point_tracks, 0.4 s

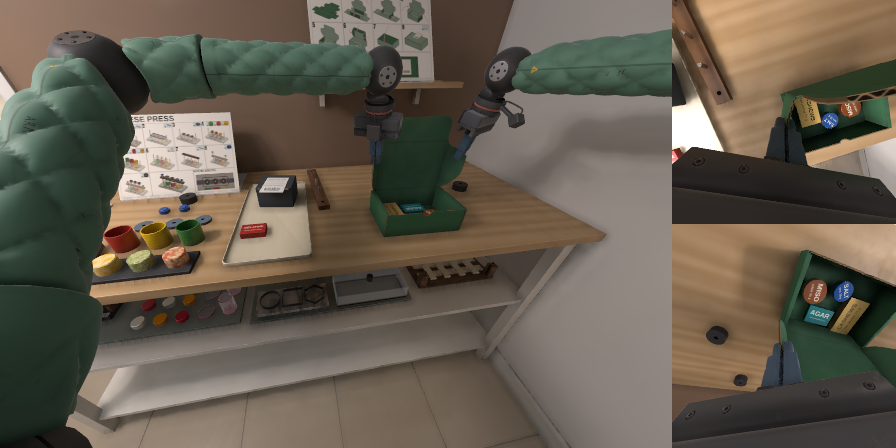R 361 -202 655, -13 69 71, -79 36 -50, 2. L 111 -182 627, 7 68 73, 93 22 -30, 2. Base. Camera 1238, 0 -82 -57
0: (483.1, 111.0, 0.570)
1: (460.5, 153.2, 0.661)
2: (456.6, 154.8, 0.650)
10: (377.5, 113.8, 0.540)
11: (378.6, 158.6, 0.624)
12: (370.9, 157.6, 0.631)
base: (0.000, 0.000, 0.000)

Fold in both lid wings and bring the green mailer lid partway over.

0: (476.7, 117.6, 0.545)
1: (457.7, 158.1, 0.643)
2: (450.2, 158.4, 0.641)
10: (396.8, 120.1, 0.522)
11: (388.6, 161.5, 0.620)
12: (380.7, 162.0, 0.617)
